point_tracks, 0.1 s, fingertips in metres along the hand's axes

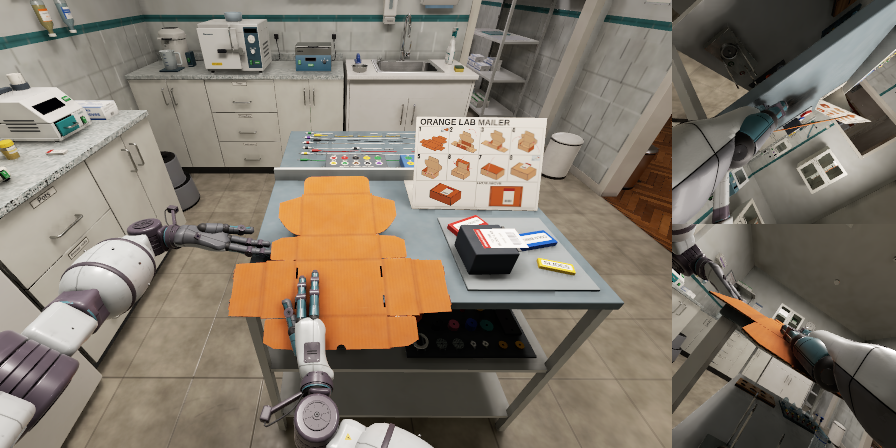R -66 258 783, -3 3 100, -2 -100 3, 35, tips 73 128 92, 37 177 119, 6 190 125. L -252 -18 794, 76 -50 -41, -65 -60 -47, 35, tips 73 -128 92, 37 -177 119, 6 -190 126. Base. Head 0 38. Camera 1457, 0 -79 -62
0: (306.1, 340.9, 0.663)
1: (309.4, 335.3, 0.782)
2: (309.1, 313.5, 0.783)
3 thumb: (0.073, 0.128, 0.092)
4 index: (0.037, 0.177, 0.119)
5 middle: (0.006, 0.190, 0.125)
10: (209.8, 238.5, 0.843)
11: (228.8, 209.5, 0.781)
12: (245.7, 222.6, 0.807)
13 thumb: (0.073, -0.128, 0.092)
14 index: (0.037, -0.177, 0.119)
15 middle: (0.006, -0.190, 0.126)
base: (0.000, 0.000, 0.000)
head: (0.001, 0.665)

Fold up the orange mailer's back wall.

0: (306.7, 341.3, 0.668)
1: (310.2, 335.8, 0.787)
2: (309.8, 314.7, 0.789)
3 thumb: (0.072, 0.127, 0.093)
4 index: (0.038, 0.176, 0.121)
5 middle: (0.007, 0.187, 0.129)
10: (223.0, 238.8, 0.847)
11: (243.0, 210.1, 0.785)
12: (259.3, 222.9, 0.810)
13 thumb: (0.072, -0.129, 0.092)
15 middle: (0.006, -0.189, 0.126)
